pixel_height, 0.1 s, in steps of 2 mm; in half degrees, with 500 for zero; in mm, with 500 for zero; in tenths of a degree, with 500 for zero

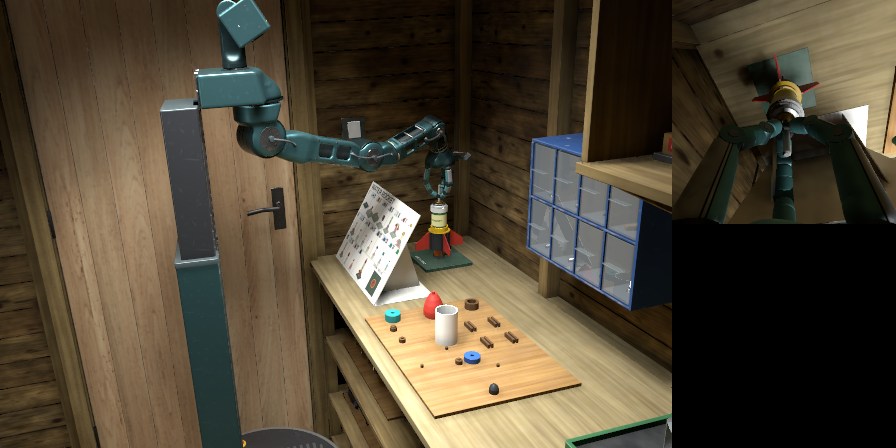R 314 584 1982, -2 100 0, -49 -1 -87, 12, tips 0 -12 152, 14 8 152, -13 7 152. Base. Camera 1627, -2 32 95, 100 5 0

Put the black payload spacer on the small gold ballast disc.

R438195516499500500488t500510495i487492493m514494493 B500500500
